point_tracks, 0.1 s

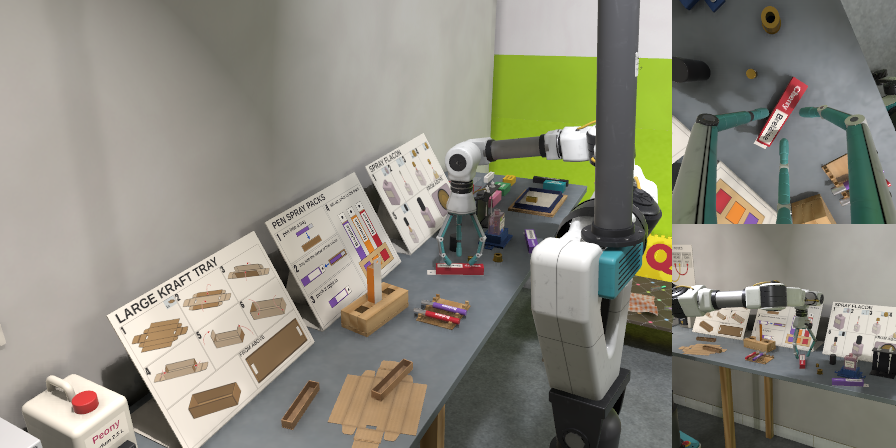R 348 97 1714, 5 92 38, -12 38 -92, 54, tips 0 -33 199, 29 16 200, -30 17 199. Base. Camera 1621, -5 -92 -39
0: (459.9, 218.0, 1.668)
1: (458.0, 251.9, 1.748)
2: (459.7, 263.5, 1.680)
3: (0.000, -0.033, 0.199)
4: (0.029, 0.016, 0.200)
5: (-0.030, 0.017, 0.199)
base: (0.000, 0.000, 0.000)

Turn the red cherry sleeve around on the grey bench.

0: (460.2, 218.3, 1.669)
1: (458.3, 251.9, 1.749)
2: (459.9, 263.7, 1.682)
4: (0.029, 0.016, 0.199)
5: (-0.029, 0.017, 0.199)
